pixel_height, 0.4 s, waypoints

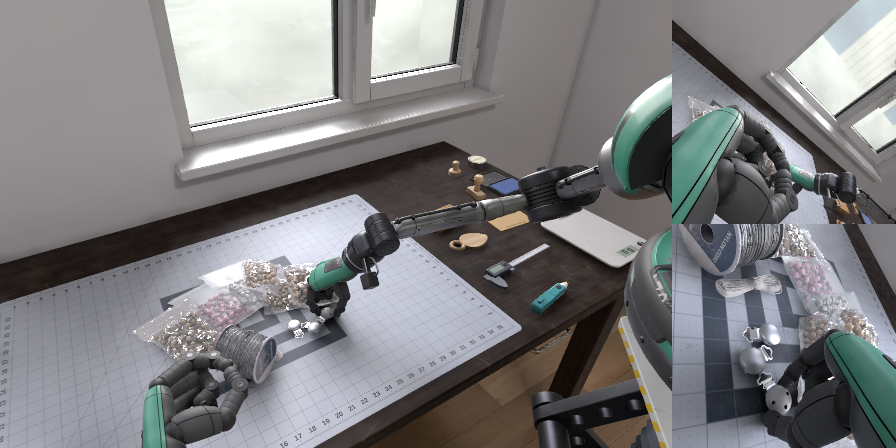R -25 662 651, 1 100 1, -100 0 9, 12, tips 15 28 124, 15 66 125, 6 45 62, -10 43 56, -22 42 50. L -114 397 311, 63 9 77, 78 -1 -63, 0, tips 17 -40 105, 20 -52 107, 7 -44 68, -10 -41 60, -22 -40 55. Camera 679, -1 56 83, 100 1 0

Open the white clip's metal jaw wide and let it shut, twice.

R327311017500500500503t500497500i500502500m500500500r500499500l500500501 L236363282500500500501t500499499i500502499m500500499r500500499l500500500
